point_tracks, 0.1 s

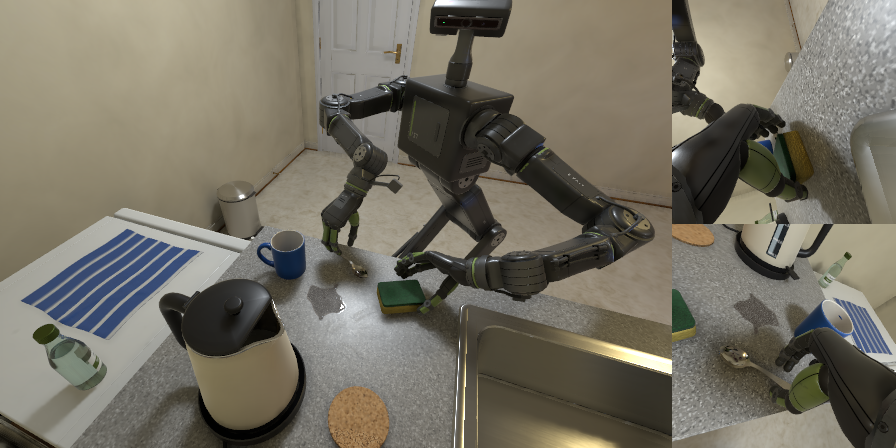R 19 54 766, 6 83 55, -79 38 -48, 27, tips 15 25 124, 24 68 125, 7 68 125, -10 41 66, -21 39 60. L 172 148 676, -73 61 30, 20 61 -77, 87, tips 15 4 124, 21 -98 125, 4 -97 125, -13 -98 121, -27 -96 106. Camera 559, 0 -78 -62
0: (340.0, 203.5, 0.700)
1: (349.7, 240.8, 0.778)
2: (335.0, 248.4, 0.755)
3: (0.015, 0.025, 0.124)
4: (0.024, 0.068, 0.125)
5: (0.007, 0.068, 0.125)
6: (-0.010, 0.041, 0.066)
7: (-0.021, 0.039, 0.060)
10: (457.8, 258.2, 0.639)
11: (422.1, 309.3, 0.634)
12: (403.2, 271.7, 0.717)
13: (0.015, 0.004, 0.124)
14: (0.021, -0.098, 0.125)
15: (0.004, -0.097, 0.125)
16: (-0.013, -0.098, 0.121)
17: (-0.027, -0.096, 0.106)

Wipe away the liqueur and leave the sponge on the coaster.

0: (340.0, 203.6, 0.700)
1: (349.5, 240.8, 0.778)
2: (335.0, 248.4, 0.755)
4: (0.024, 0.067, 0.125)
10: (459.9, 261.2, 0.633)
11: (419.0, 305.9, 0.642)
12: (406.7, 276.0, 0.707)
13: (0.015, -0.009, 0.124)
14: (0.021, -0.086, 0.125)
15: (0.004, -0.085, 0.125)
16: (-0.013, -0.085, 0.121)
17: (-0.027, -0.083, 0.109)
